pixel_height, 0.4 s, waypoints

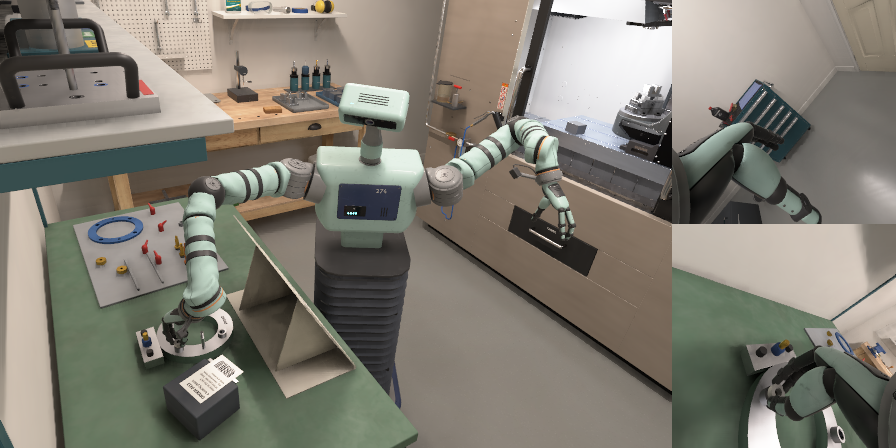R -346 825 823, 0 100 -1, -86 0 50, 12, tips 12 27 104, 20 51 106, 5 52 105. L 582 578 1026, 0 100 0, -44 0 90, 81, tips 13 10 103, 18 -89 104, 3 -90 105. Base. Camera 882, 2 50 87, 100 -5 0

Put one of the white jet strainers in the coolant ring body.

R178342050500500500488t501512497i499494498m500493497 L548227304500500500500 B500500500
